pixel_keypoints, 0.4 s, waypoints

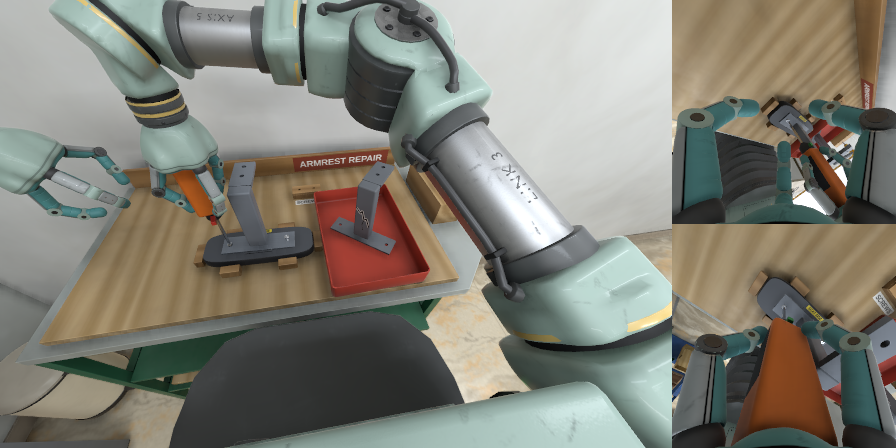R -225 -38 416, -2 67 74, 94 -23 24, 41, tips 0 -28 145, 30 13 146, -21 13 146. L -404 -47 430, 39 39 83, -4 -90 44, 62, tips 0 39 141, 33 -20 141, -34 -20 141. Base. Head -8 48. Camera 1317, 0 -67 -75

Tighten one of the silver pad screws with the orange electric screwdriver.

R341370503359472498387458504t500529486i458481474m535480474 L181399501t500499500i500500500m500500500 B500500500
